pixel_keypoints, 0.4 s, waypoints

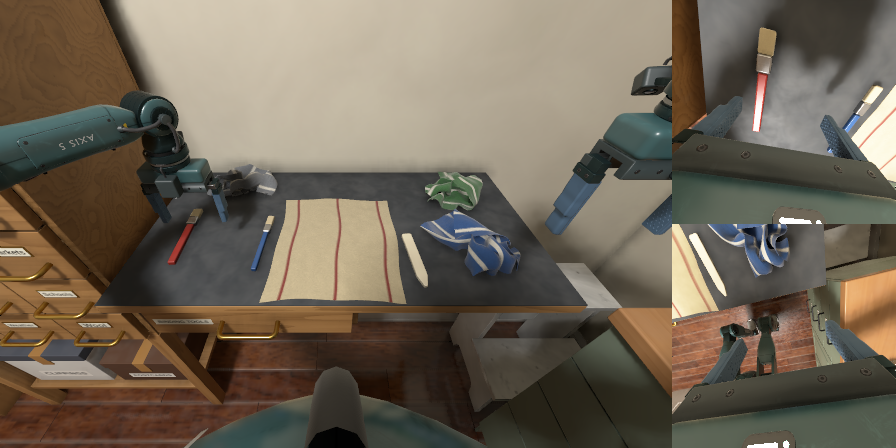R 324 -2 324, 0 74 67, 100 0 0, 110. L -294 -18 569, 0 75 67, 100 -2 3, 110. Base. Head 0 42. Camera 1292, 0 -74 -67

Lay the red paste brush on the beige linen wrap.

R855346500 L320404523374478520313480518 B500500500
